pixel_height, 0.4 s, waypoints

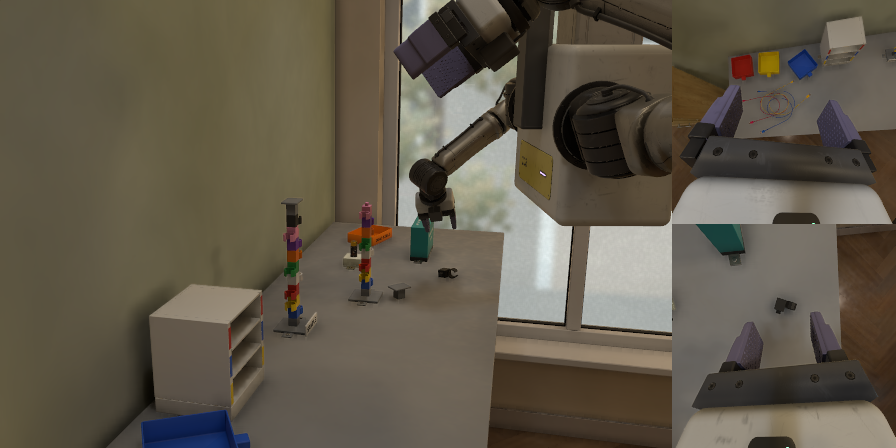R 277 477 1838, 28 81 51, 96 -19 -22, 60. L 102 36 829, -76 63 17, 41 26 87, 94. Base. Camera 643, 0 25 97, 100 0 0

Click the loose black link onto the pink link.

R447248083539541494500 L425069607 B500500500
